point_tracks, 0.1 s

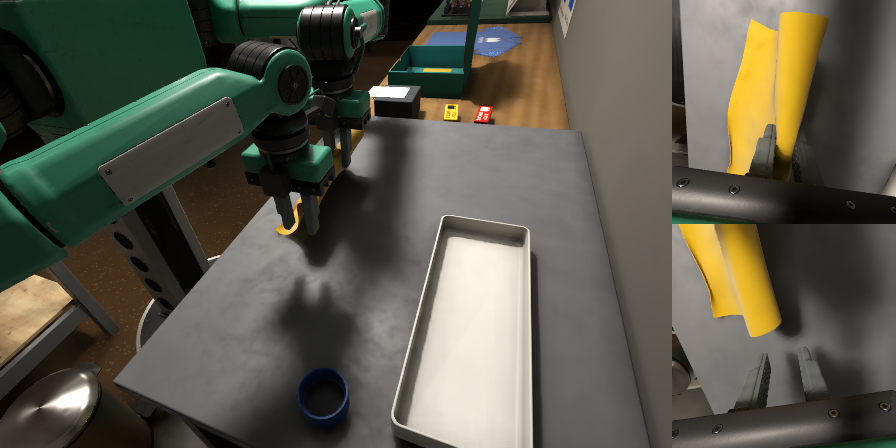R -52 -3 525, 10 76 65, 92 18 -35, 30. L 6 -120 650, 9 75 65, 92 19 -34, 17. Camera 417, -10 -76 -65
0: (284.0, 149.2, 0.447)
1: (285.1, 218.3, 0.534)
2: (314.6, 224.4, 0.516)
10: (332.3, 92.9, 0.571)
11: (347.6, 159.1, 0.643)
12: (329.0, 156.5, 0.656)

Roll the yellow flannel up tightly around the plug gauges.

0: (284.3, 149.3, 0.447)
1: (285.3, 218.4, 0.534)
2: (314.8, 224.5, 0.516)
10: (355.8, 77.8, 0.538)
11: (367.0, 149.0, 0.611)
12: (351.5, 147.1, 0.621)
